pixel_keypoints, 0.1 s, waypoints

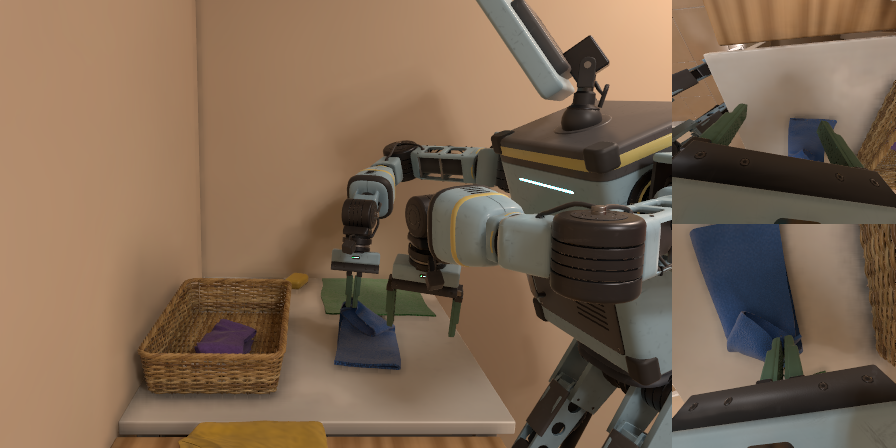R 37 183 1289, -9 100 1, -100 -9 2, 4. L 152 177 979, -3 92 39, -96 -13 23, 98. Base. Camera 1337, 3 -97 -22

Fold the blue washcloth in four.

R520520494519596501513596493 L590558499551638500617655500 B500501500
